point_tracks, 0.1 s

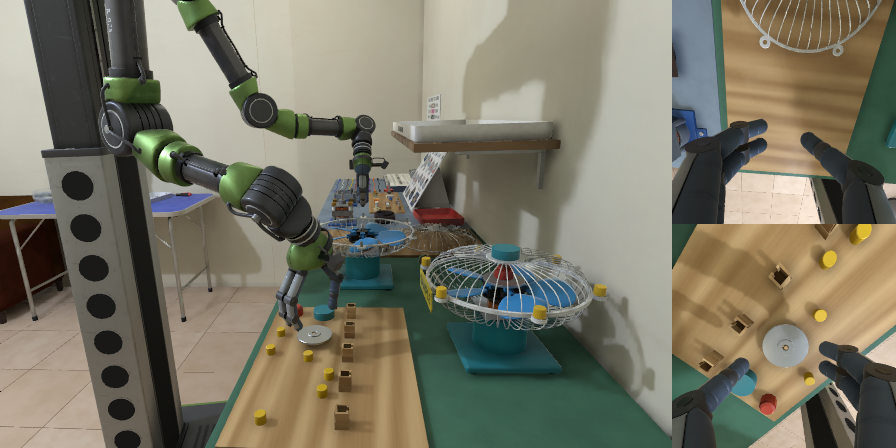R -40 159 736, 4 97 26, -72 21 -66, 76, tips 0 -47 146, 12 46 147, -12 46 147. L 89 -79 1325, 3 97 25, -7 25 -97, 36, tips 0 27 146, 12 -26 146, -12 -26 147. Base. Camera 407, -3 -97 -25
0: (309.2, 247.5, 0.705)
1: (331.8, 301.0, 0.768)
2: (292.2, 319.3, 0.705)
3: (0.000, -0.047, 0.146)
4: (0.012, 0.046, 0.147)
5: (-0.012, 0.046, 0.147)
10: (361.4, 162.3, 1.295)
11: (361.9, 200.6, 1.298)
12: (361.9, 197.3, 1.352)
13: (0.000, 0.027, 0.146)
14: (0.012, -0.026, 0.146)
15: (-0.012, -0.026, 0.147)
base: (0.000, 0.000, 0.000)

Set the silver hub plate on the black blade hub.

0: (308.9, 252.2, 0.705)
1: (331.5, 305.6, 0.767)
2: (291.0, 324.0, 0.704)
10: (361.3, 162.2, 1.295)
11: (361.7, 200.5, 1.299)
12: (361.8, 197.3, 1.352)
14: (0.012, -0.025, 0.146)
15: (-0.012, -0.025, 0.147)
